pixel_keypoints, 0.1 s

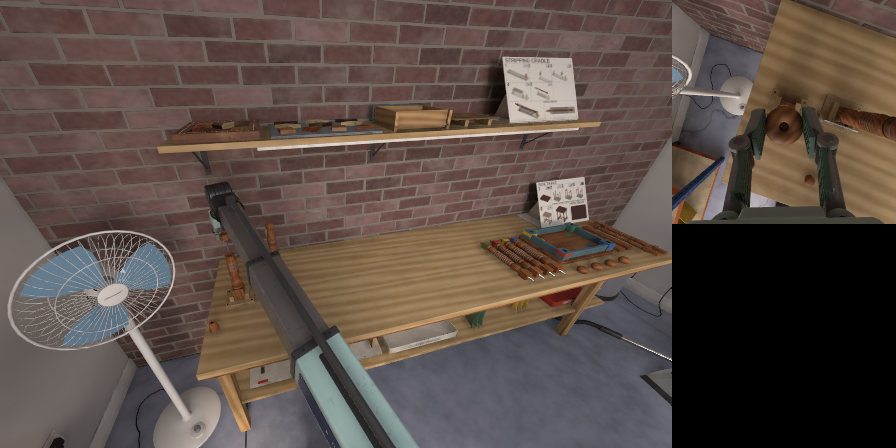R -430 39 970, -27 59 76, 80 -30 51, 36. Base. Camera 872, 0 -86 -51

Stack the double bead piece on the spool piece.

R388495516386524524392521505 B500500500
